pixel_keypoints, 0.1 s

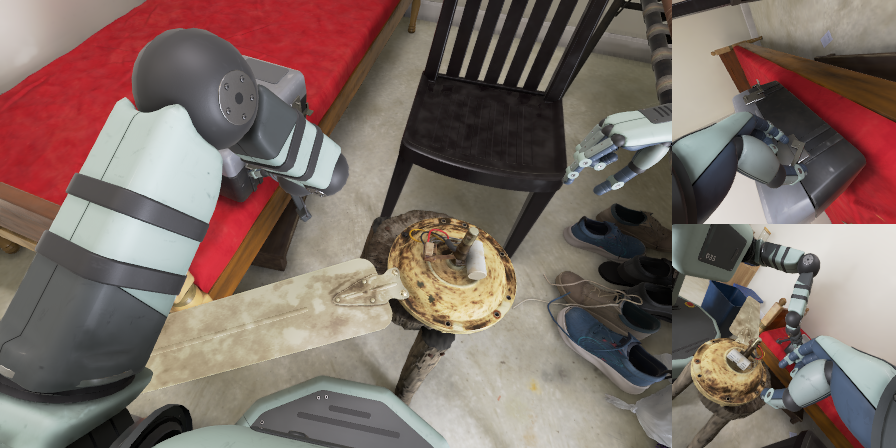R 328 -55 450, -30 65 70, -95 -26 -16, 22, tips 12 15 105, 12 63 106, 6 37 62, -9 34 55. L -158 -121 703, -80 11 59, -34 73 -59, 23, tips 13 -14 104, 13 -64 105, 5 -37 62, -8 -34 56. Camera 598, 0 -56 -83

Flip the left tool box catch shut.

R839313500762444501733428499t500500500i500500500m500500499r500500500 L466376493417411489425394486t498500501i501500500m500500501r500500501
